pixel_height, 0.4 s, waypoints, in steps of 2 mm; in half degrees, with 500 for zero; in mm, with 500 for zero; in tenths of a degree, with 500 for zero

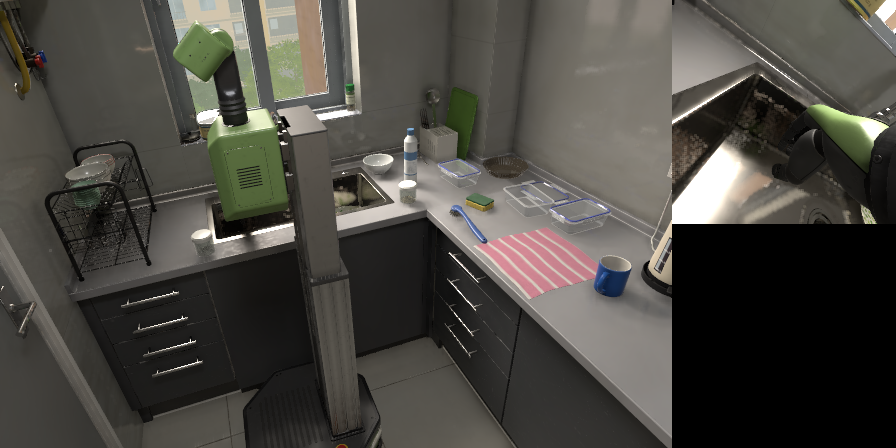R -487 917 1647, -4 99 17, -23 -17 96, 22, tips 15 28 124, 21 65 125, 4 65 125, -12 66 122. Base. Camera 1710, -4 51 86, 100 8 0

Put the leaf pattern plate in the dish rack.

R242218396500500500500t500500500i500501500m500500500r500500500 B387494561
